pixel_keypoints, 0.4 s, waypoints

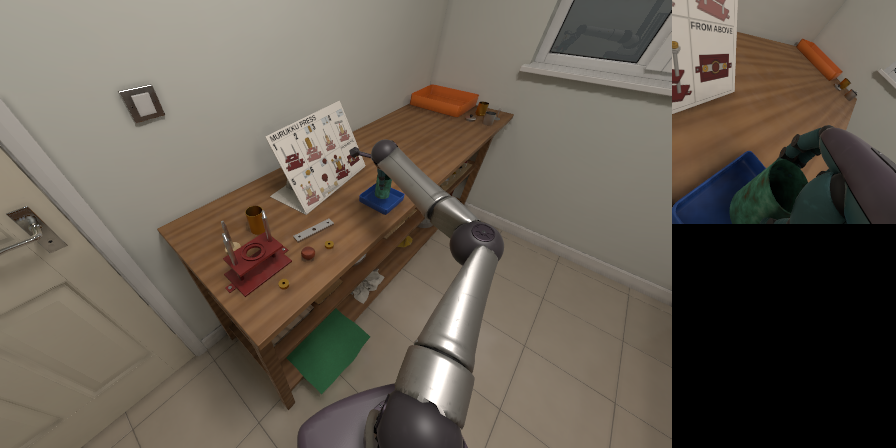R 179 -163 979, 6 60 79, 36 -75 55, 49, tips 14 12 124, 24 75 126, 5 76 125, -10 43 56, -22 41 51. Base. Camera 649, 0 -73 -68

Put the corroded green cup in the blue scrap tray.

R550403520544448523548434514t503533492i498484497m500484496r500500500l500500500 B500500500
